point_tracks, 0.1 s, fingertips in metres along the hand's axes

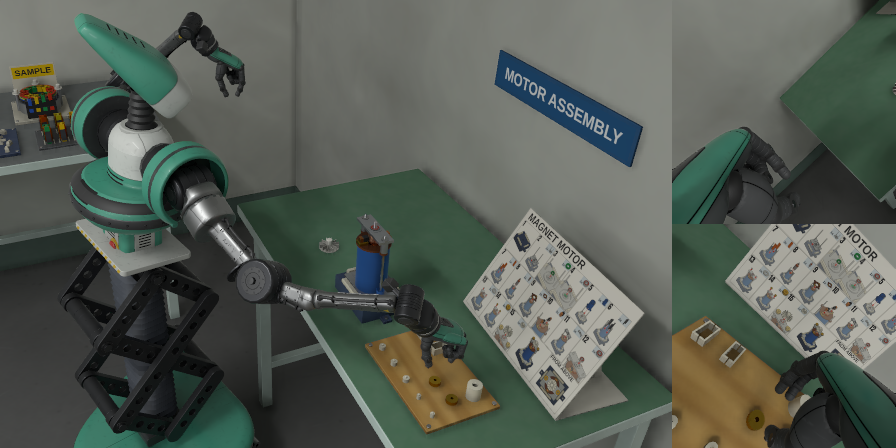R 223 290 1547, -2 84 54, 89 -23 40, 36, tips 15 21 125, 23 72 126, 6 72 125, -10 40 66, -22 39 59. L -304 -385 2096, -4 84 54, -97 11 -24, 8, tips 15 -31 124, 15 -63 126, 7 -44 74, -10 -40 66, -22 -39 59. Base. Camera 1161, 3 -84 -54
0: (444.3, 314.4, 1.483)
1: (427.5, 361.4, 1.536)
2: (449.0, 353.5, 1.558)
3 thumb: (0.015, 0.021, 0.125)
4 index: (0.023, 0.072, 0.126)
5 middle: (0.006, 0.072, 0.125)
6 ring: (-0.010, 0.040, 0.066)
7 little: (-0.022, 0.039, 0.059)
10: (229.3, 51.5, 2.031)
11: (226.1, 91.6, 2.092)
12: (235.5, 91.0, 2.099)
13 thumb: (0.015, -0.031, 0.124)
14 index: (0.015, -0.063, 0.126)
15 middle: (0.007, -0.044, 0.074)
16 ring: (-0.010, -0.040, 0.066)
17 little: (-0.022, -0.039, 0.059)
base: (0.000, 0.000, 0.000)

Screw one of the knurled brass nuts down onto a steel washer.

0: (443.1, 325.5, 1.501)
1: (426.4, 371.7, 1.554)
2: (447.9, 364.1, 1.576)
6 ring: (-0.011, 0.040, 0.066)
7 little: (-0.021, 0.039, 0.060)
10: (229.3, 51.5, 2.031)
11: (226.1, 91.7, 2.093)
12: (235.5, 91.1, 2.099)
14 index: (0.015, -0.062, 0.125)
17 little: (-0.021, -0.039, 0.059)
